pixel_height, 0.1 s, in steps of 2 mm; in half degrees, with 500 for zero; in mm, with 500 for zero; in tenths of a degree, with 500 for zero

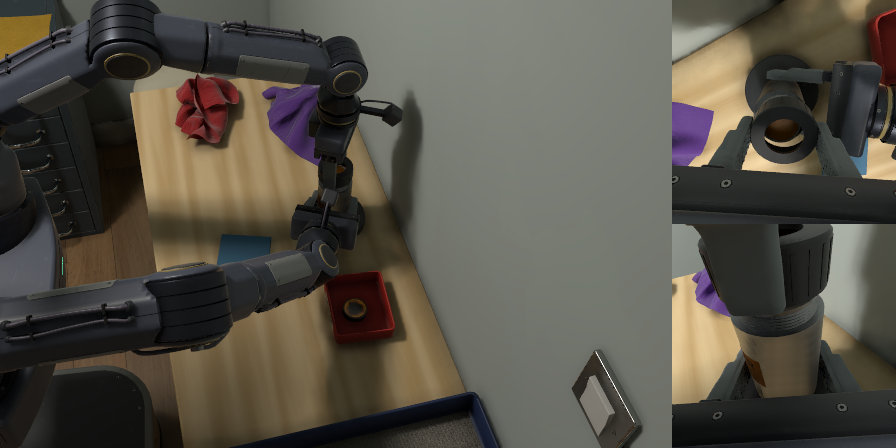R 50 1054 916, 18 34 92, 98 0 -20, 60. L 46 959 908, 0 100 0, -27 0 -96, 59. Base. Camera 1917, 4 77 63, 100 -5 0

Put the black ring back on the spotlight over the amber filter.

R334200431500500500490 L335168478500500500490 B500500500
